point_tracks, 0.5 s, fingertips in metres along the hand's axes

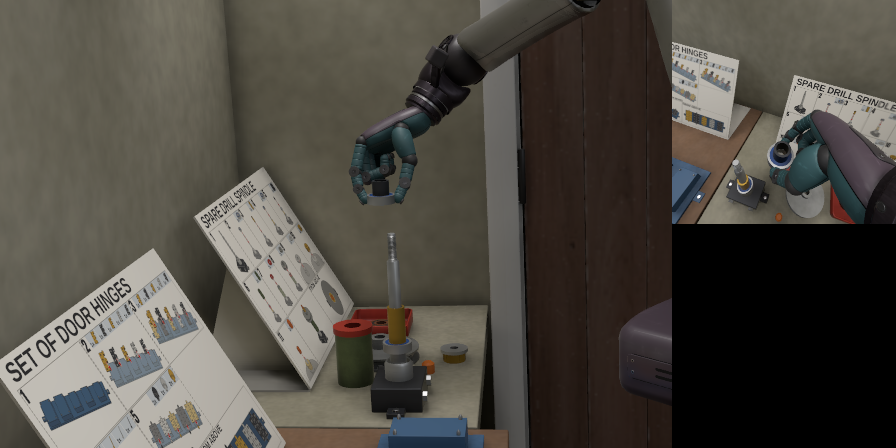R 64 -41 1482, -3 96 -26, -98 2 19, 20, tips 15 23 124, 16 71 125, 6 45 63, -10 43 56, -22 42 51. Base. Camera 559, -7 -98 -21
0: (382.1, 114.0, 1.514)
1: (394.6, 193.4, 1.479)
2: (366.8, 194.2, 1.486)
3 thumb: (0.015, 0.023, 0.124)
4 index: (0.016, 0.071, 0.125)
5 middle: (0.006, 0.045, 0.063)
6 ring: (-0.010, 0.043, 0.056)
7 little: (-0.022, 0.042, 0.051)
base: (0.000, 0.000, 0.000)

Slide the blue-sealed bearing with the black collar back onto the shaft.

0: (397.5, 131.4, 1.446)
1: (399.1, 215.5, 1.413)
2: (381.8, 215.4, 1.421)
3 thumb: (0.020, 0.050, 0.116)
4 index: (0.019, 0.043, 0.116)
6 ring: (-0.011, 0.042, 0.057)
7 little: (-0.022, 0.042, 0.050)
